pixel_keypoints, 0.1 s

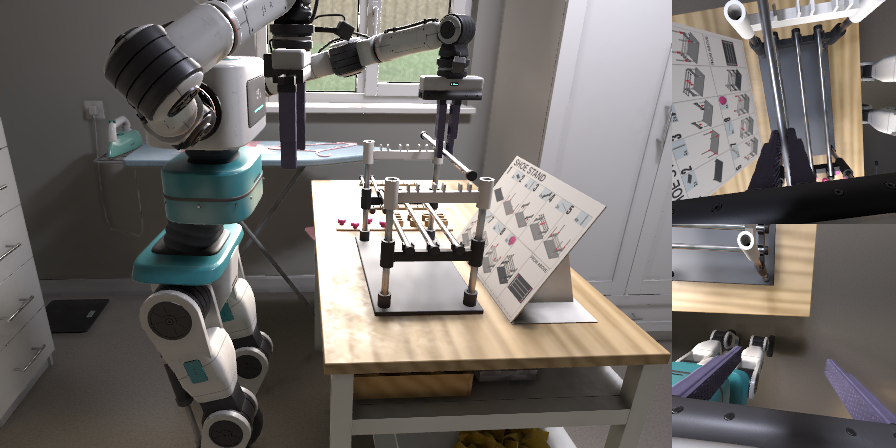R -72 -125 830, -2 93 36, -4 36 -93, 128. L 247 -165 1104, -2 93 36, -100 0 -7, 12. Base. Camera 553, 2 -93 -36

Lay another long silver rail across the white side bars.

R456282500 L611314502601394503609394502 B500500500
